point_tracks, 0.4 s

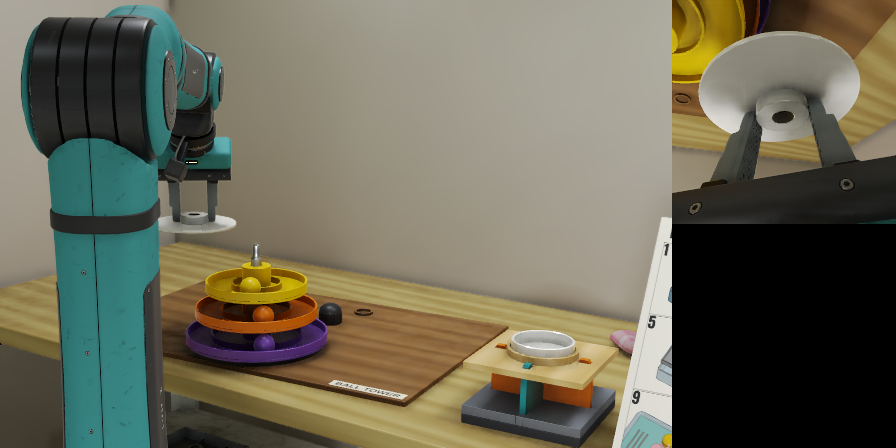R -213 -18 1575, -5 79 61, -100 1 -10, 41. Camera 507, 1 -98 -21
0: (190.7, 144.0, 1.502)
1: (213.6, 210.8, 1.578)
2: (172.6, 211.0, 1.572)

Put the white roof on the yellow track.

0: (246.5, 149.6, 1.460)
1: (267.5, 217.9, 1.535)
2: (228.7, 218.0, 1.532)
